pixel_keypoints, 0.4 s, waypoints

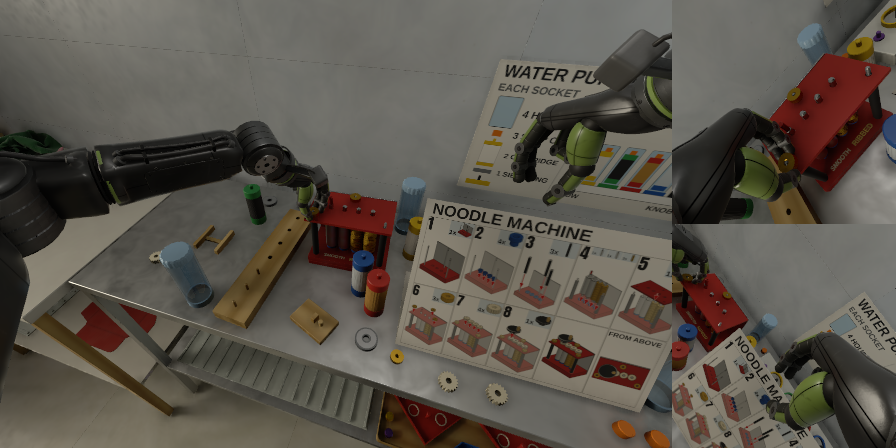R 267 -53 380, 0 73 69, -16 -68 72, 34, tips 15 22 125, 24 72 126, 7 71 125, -10 40 66, -22 39 59. L -50 -29 638, 1 73 69, -54 58 -61, 18, tips 17 -30 125, 24 -62 125, 6 -63 125, -10 -42 56, -22 -42 51. Base. Head 1 43. Camera 1403, 0 -73 -69

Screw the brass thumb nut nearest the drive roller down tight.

R756295500716459496687419504t501500499i500500500m500500500r500500501l501499500 L472408505477489496475469513t501504500i500496500m500495500r500501501l501500500 B500500500
